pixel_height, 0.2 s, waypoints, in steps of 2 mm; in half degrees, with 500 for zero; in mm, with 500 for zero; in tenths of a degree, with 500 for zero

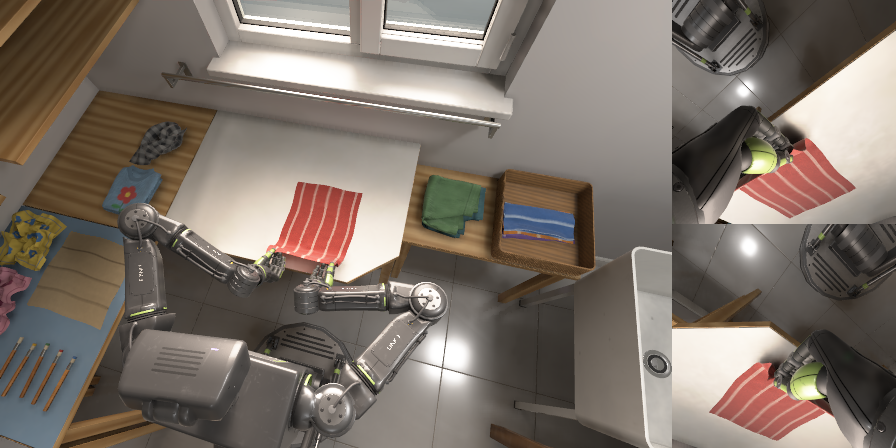R -82 1010 278, 23 41 89, -11 91 -39, 0, tips 14 41 125, 19 49 125, 5 48 126, -13 47 122, -27 49 109. L -276 1009 330, 23 41 88, 10 -91 39, 0, tips 13 -42 125, 20 -51 126, 4 -49 125, -12 -47 122, -28 -49 110. Base. Camera 1887, -6 92 39, 100 7 0

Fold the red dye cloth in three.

R331266443497500500500t504527488i501485494m499492496r500500500l500500500 L270251443496500501500t505471487i500517492m501507496r500500500l500499500
